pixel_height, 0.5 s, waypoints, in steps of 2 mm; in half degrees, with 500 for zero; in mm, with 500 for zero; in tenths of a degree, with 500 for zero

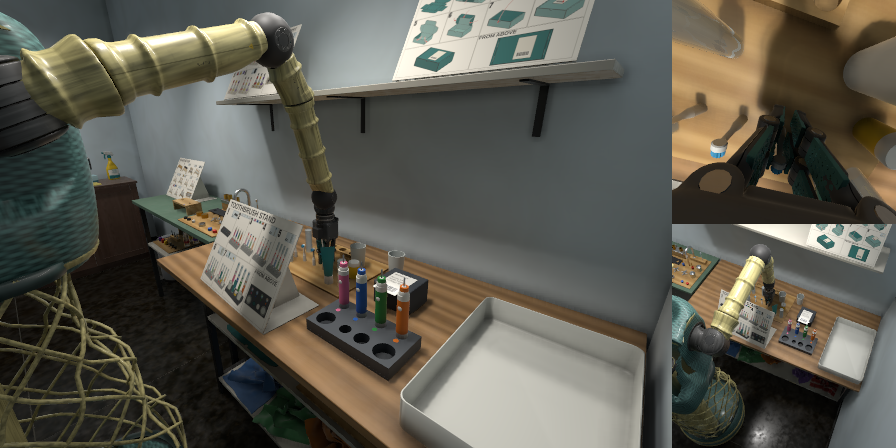R -46 488 1046, 0 100 1, 71 0 -71, 11. Base. Camera 1335, -1 32 95, 100 2 0

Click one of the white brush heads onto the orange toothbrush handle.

R334246453500500500489 B500500500
